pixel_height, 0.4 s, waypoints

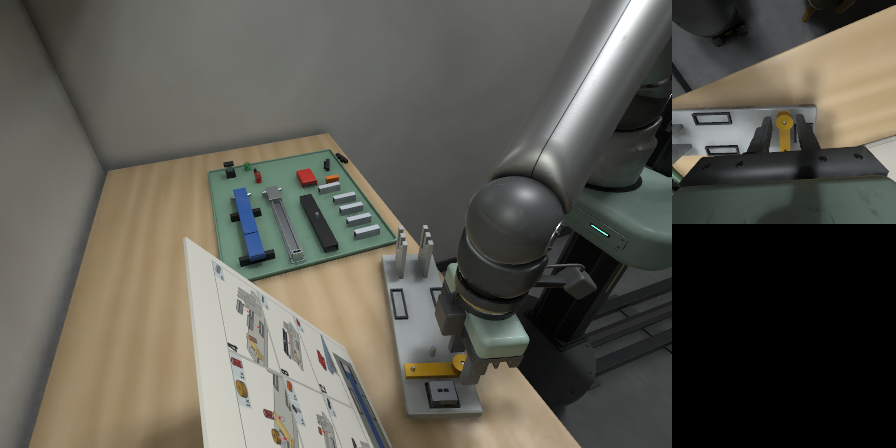R 151 424 254, 0 100 0, 7 0 -100, 34. Camera 469, -2 62 78, 100 2 0

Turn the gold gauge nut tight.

R463359045500394500500
